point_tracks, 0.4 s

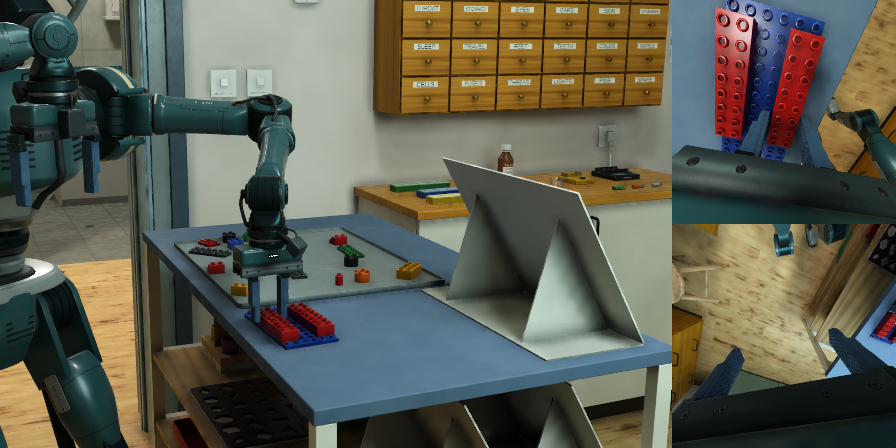R -383 -46 1232, 0 98 21, 51 -18 84, 110. L -116 153 1537, 0 98 20, -90 9 -43, 37. Base. Camera 503, 0 -98 -21
0: (52.2, 102.2, 1.207)
1: (19.7, 196.9, 1.177)
2: (92.6, 182.9, 1.287)
10: (266.6, 244.1, 1.512)
11: (252.1, 314.2, 1.524)
12: (283.1, 309.7, 1.549)
base: (0.000, 0.000, 0.000)

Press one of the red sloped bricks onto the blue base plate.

0: (52.3, 102.6, 1.207)
1: (19.9, 197.2, 1.177)
2: (92.7, 183.2, 1.287)
10: (268.2, 228.9, 1.518)
11: (252.1, 299.0, 1.529)
12: (286.2, 294.4, 1.556)
base: (0.000, 0.000, 0.001)
